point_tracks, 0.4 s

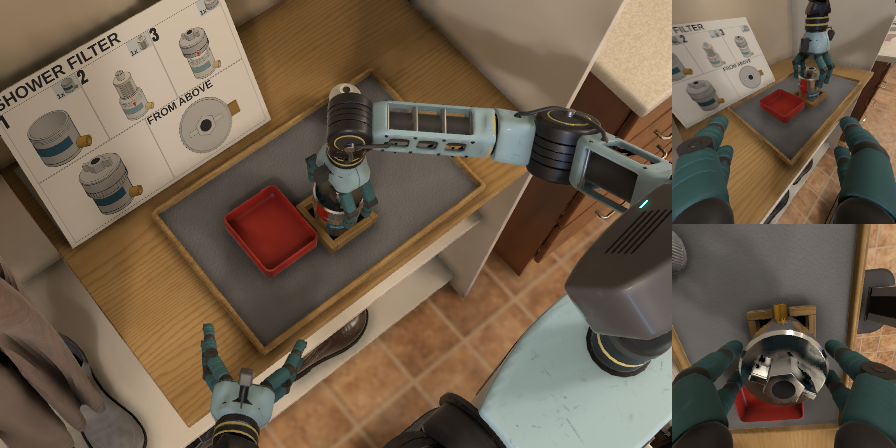R 6 -50 1466, -7 42 90, 56 76 -32, 85, tips 19 -51 131, 19 50 131, -19 51 131, -19 -51 131. L -119 177 1264, 8 -67 74, 98 18 6, 112, tips 19 66 131, 19 -66 131, -19 -66 131, -19 66 131. Base. Camera 1400, 6 -42 -90
0: (343.9, 156.8, 1.358)
1: (320.7, 168.9, 1.483)
2: (356.5, 216.6, 1.450)
3: (0.019, -0.051, 0.131)
4: (0.019, 0.050, 0.131)
5: (-0.019, 0.051, 0.131)
6: (-0.019, -0.051, 0.131)
10: (238.6, 416.9, 1.175)
11: (297.3, 355.1, 1.268)
12: (206.0, 339.2, 1.260)
13: (0.019, 0.066, 0.131)
14: (0.019, -0.066, 0.131)
15: (-0.019, -0.066, 0.131)
16: (-0.019, 0.066, 0.131)
base: (0.000, 0.000, 0.000)

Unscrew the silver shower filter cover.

0: (343.2, 157.1, 1.358)
1: (338.2, 170.7, 1.484)
2: (337.9, 214.9, 1.449)
3: (0.019, -0.039, 0.131)
4: (0.019, 0.038, 0.131)
5: (-0.019, 0.039, 0.131)
6: (-0.019, -0.038, 0.131)
10: (238.7, 416.8, 1.175)
11: (297.3, 355.1, 1.268)
12: (206.1, 339.2, 1.260)
